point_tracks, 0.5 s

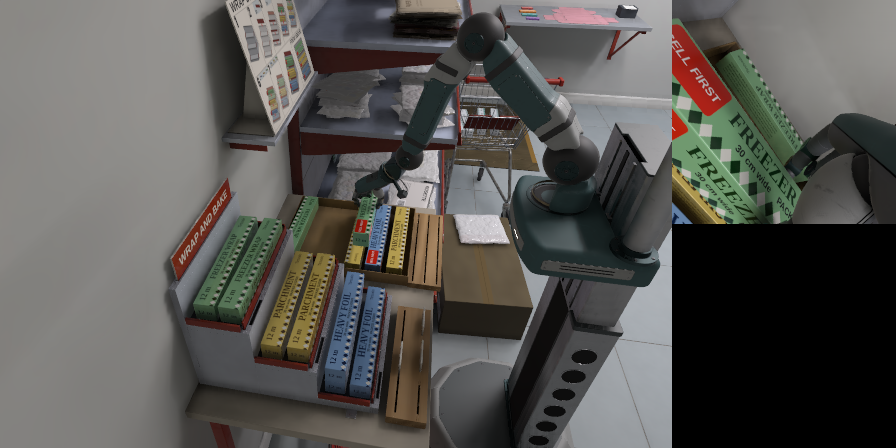R 99 -60 1423, 6 60 80, -98 -10 15, 26, tips 15 18 124, 16 74 125, 6 44 64. Base. Camera 1845, -1 -78 -62
0: (366.7, 177.4, 1.328)
1: (374.3, 204.3, 1.420)
2: (359.6, 202.9, 1.427)
3: (0.015, 0.018, 0.124)
4: (0.016, 0.074, 0.125)
5: (0.006, 0.044, 0.064)
base: (0.000, 0.000, 0.000)

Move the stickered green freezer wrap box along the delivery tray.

0: (359.2, 184.9, 1.346)
1: (364.8, 210.8, 1.439)
2: (354.9, 209.8, 1.444)
3: (0.016, 0.032, 0.122)
4: (0.016, 0.061, 0.123)
5: (0.006, 0.045, 0.063)
